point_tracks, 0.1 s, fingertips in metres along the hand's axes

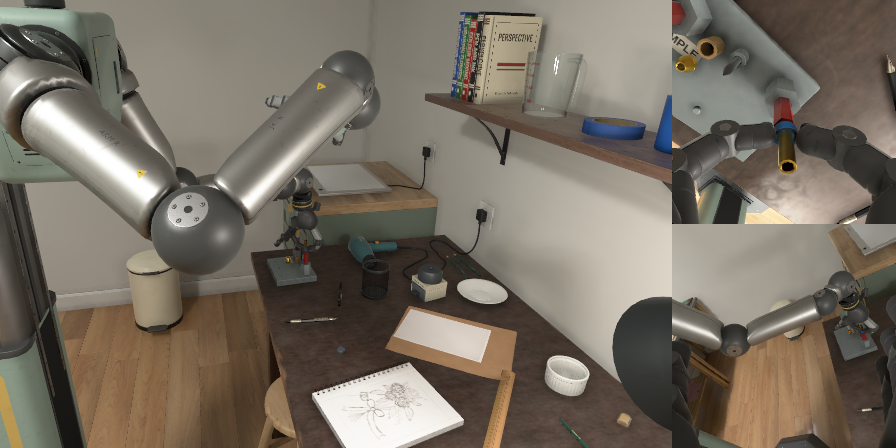R -54 -208 936, -35 -12 93, 88 29 37, 126, tips 0 -75 145, 23 74 147, 0 74 147, -23 74 147. L -95 81 1521, 4 90 44, 84 20 -50, 11, tips 0 17 129, 23 -95 135, 0 -12 131, -23 -98 133. Base. Camera 1520, 3 -92 -38
0: (328.2, 109.9, 0.824)
1: (272.2, 101.5, 0.908)
2: (340.0, 129.4, 0.963)
3 thumb: (0.000, -0.075, 0.145)
4 index: (0.023, 0.074, 0.147)
5 middle: (0.000, 0.074, 0.147)
6 ring: (-0.023, 0.074, 0.147)
10: (302.2, 214.3, 1.468)
11: (309.1, 249.9, 1.513)
12: (301.0, 247.6, 1.528)
13 thumb: (0.000, 0.017, 0.129)
14 index: (0.023, -0.095, 0.135)
15 middle: (0.000, -0.012, 0.131)
16 ring: (-0.023, -0.098, 0.133)
base: (0.000, 0.000, 0.000)

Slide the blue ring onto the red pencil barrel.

0: (328.0, 109.8, 0.824)
1: (272.0, 101.4, 0.908)
2: (339.9, 129.4, 0.963)
10: (302.3, 215.7, 1.470)
11: (308.6, 251.1, 1.516)
12: (301.6, 249.1, 1.530)
13 thumb: (0.000, 0.015, 0.128)
15 middle: (0.000, -0.010, 0.130)
